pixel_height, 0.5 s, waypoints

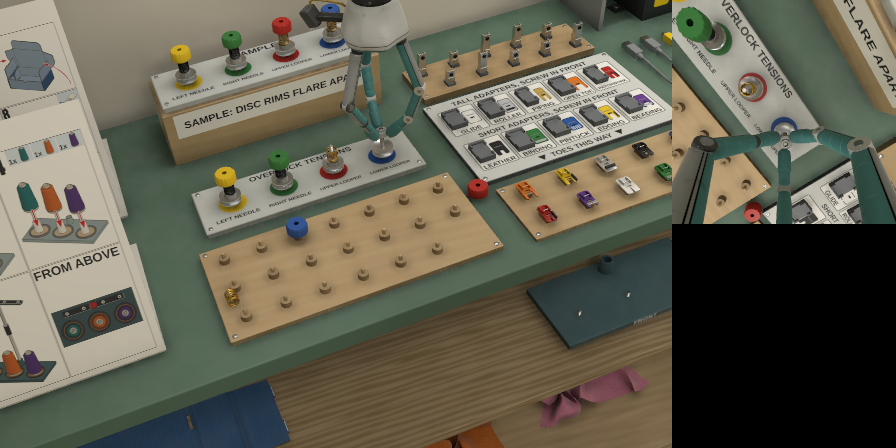R 0 682 875, 0 100 0, 70 0 72, 13, tips 0 -12 199, 12 7 200, -11 7 199. Base. Camera 732, -6 70 71, 100 9 0

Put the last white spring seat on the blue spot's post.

R380130045500500500487t500501500i496498499m503498499 B500500500
